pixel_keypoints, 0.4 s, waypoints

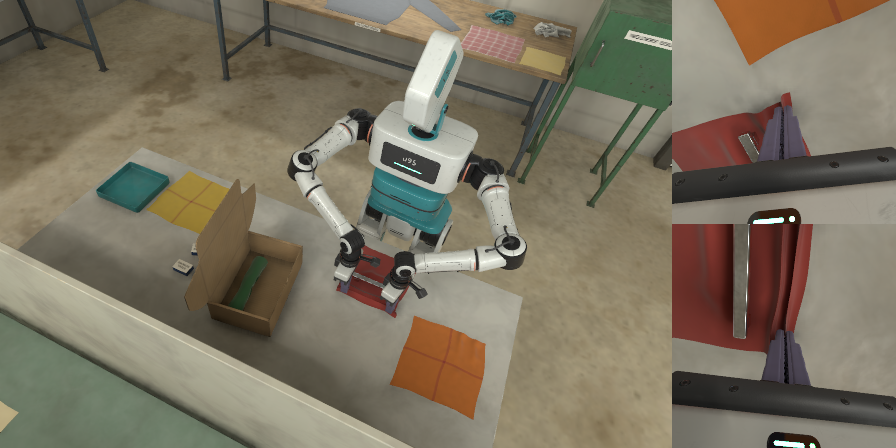R 31 225 1550, -7 65 75, -43 66 -61, 2. L 185 288 1509, -8 66 75, -60 57 -56, 2. Base. Camera 1327, 7 -65 -75

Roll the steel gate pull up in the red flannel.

R512557493511582495508593491 L561589492552622491556613495 B500500500
